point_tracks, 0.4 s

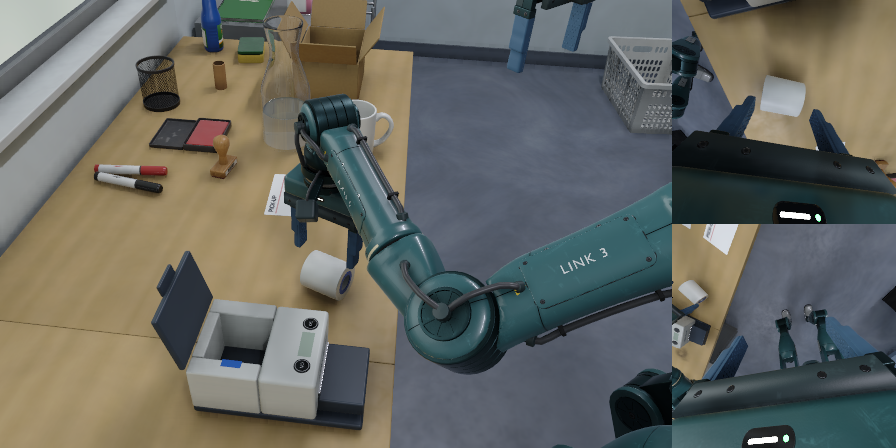R 285 -236 823, -2 78 63, 79 -37 49, 110. L -14 34 872, -3 76 65, -86 -34 37, 77. Camera 660, 2 -78 -63
0: (567.0, -42.7, 0.748)
1: (513.2, 61.7, 0.792)
2: (572.4, 39.2, 0.855)
10: (326.8, 179.6, 0.795)
11: (297.1, 235.1, 0.890)
12: (354.4, 259.0, 0.855)

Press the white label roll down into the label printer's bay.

10: (328.6, 190.9, 0.805)
11: (299.0, 244.6, 0.900)
12: (355.8, 268.6, 0.865)
